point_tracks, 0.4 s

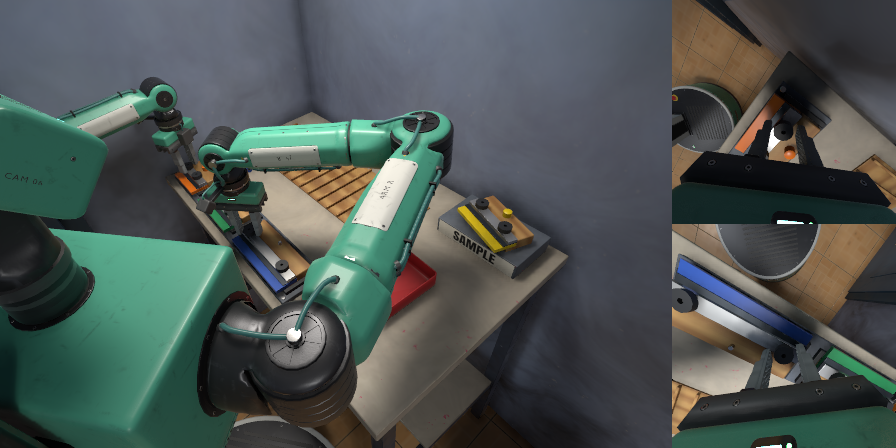R -197 11 885, 9 73 68, -98 -6 20, 36. L -419 -168 1106, 9 73 68, 41 -65 64, 35. Base. Camera 652, -9 -72 -68
0: (233.5, 185.9, 0.803)
1: (259.4, 228.6, 0.879)
2: (236.5, 227.0, 0.891)
10: (170.9, 125.6, 1.024)
11: (193.2, 158.2, 1.123)
12: (180.5, 169.1, 1.088)
base: (0.000, 0.000, 0.000)

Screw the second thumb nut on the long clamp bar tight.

0: (233.7, 186.0, 0.804)
1: (257.9, 221.6, 0.898)
2: (237.7, 234.6, 0.873)
10: (170.7, 125.8, 1.024)
11: (186.9, 159.9, 1.120)
12: (186.7, 167.7, 1.091)
